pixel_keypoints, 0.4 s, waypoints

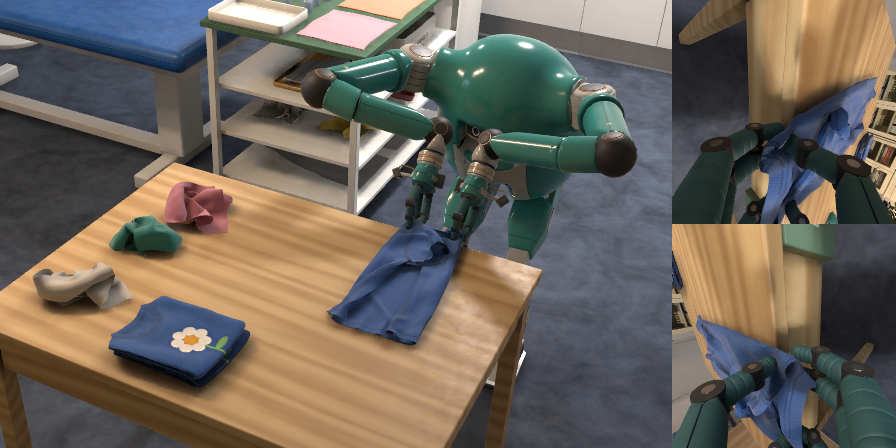R 174 3 2180, -29 94 -18, 32 27 91, 13, tips 0 -15 143, 12 15 145, -12 14 145. L 270 31 2143, -38 91 -13, -28 -26 -92, 0, tips 0 6 139, 12 -8 142, -12 -8 142. Base. Camera 1978, 2 -84 -55

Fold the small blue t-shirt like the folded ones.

R588428498572498501574502495t500525488i500480493m500481492 L636446498616516498618519498t500484493i500514495m500515495 B500500500
